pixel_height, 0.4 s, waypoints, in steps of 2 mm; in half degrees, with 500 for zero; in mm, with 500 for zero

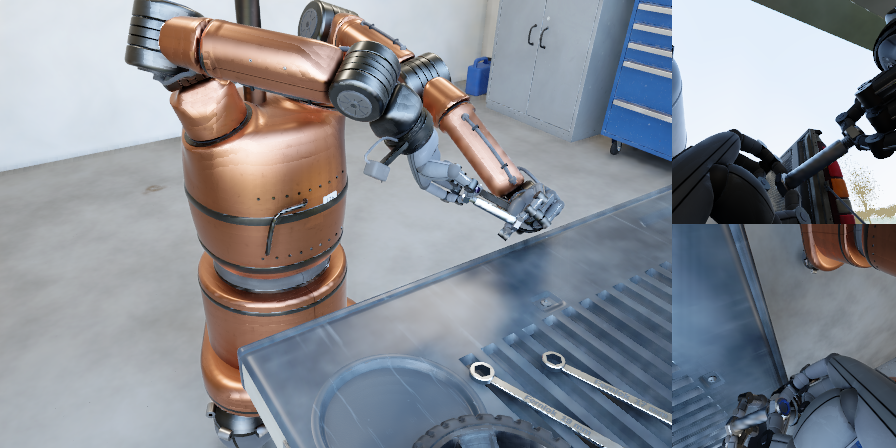R 178 349 634, 85 41 -33, -6 70 71, 6, tips 15 25 90, 15 50 91, 5 37 53, -8 36 46. L 228 372 601, -59 10 -80, -37 85 38, 7, tips 14 -25 90, 15 -52 91, 5 -38 52, -8 -36 47. Camera 1326, 0 52 85, 100 1 0

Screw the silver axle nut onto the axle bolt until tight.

R472198488500500500506t499495500i499504500m500500501r500500500 L514225477500500500493t502492497i501507496m500500500r500500500
